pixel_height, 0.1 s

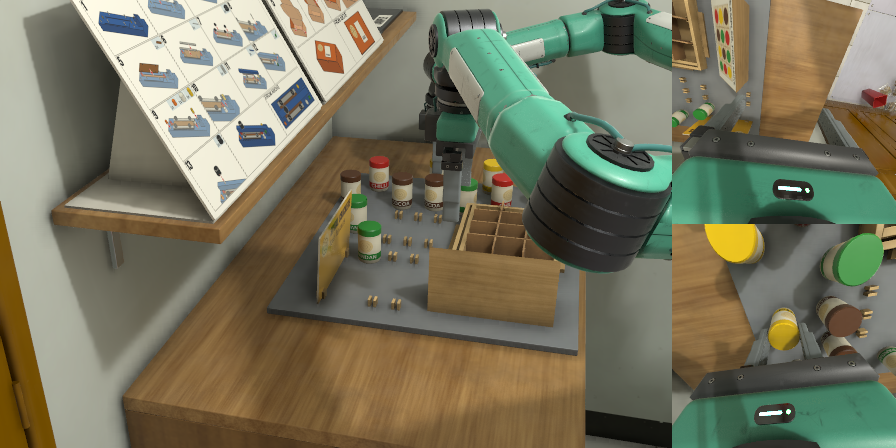R 207 644 1586, -1 100 0, -27 0 -96, 42. L 154 443 982, 0 100 0, -27 0 -96, 110. Base. Camera 723, -1 44 90, 100 2 0

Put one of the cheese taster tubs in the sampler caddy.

R441148114500500500496 L457193280 B500500500
